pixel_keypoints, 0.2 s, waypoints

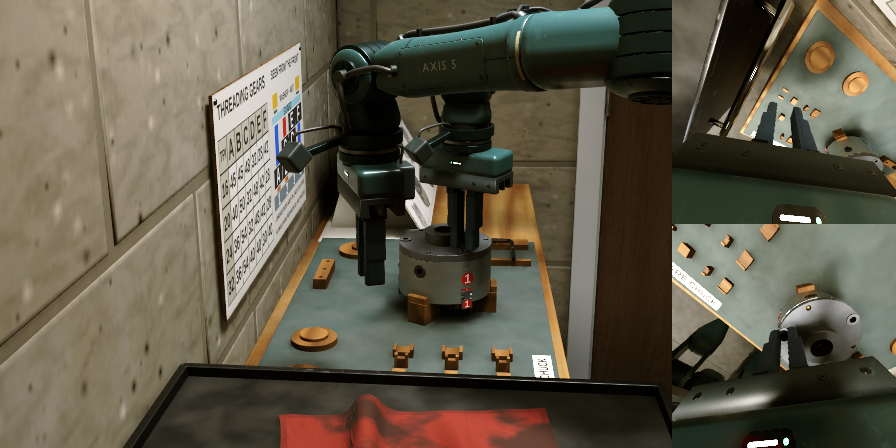R 168 19 1197, 3 95 30, -79 -16 59, 11. L 38 48 982, 3 96 29, -20 -28 94, 21. Base. Camera 505, -3 -95 -30

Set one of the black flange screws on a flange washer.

R628387500630524500622518500 L532402500 B500500500
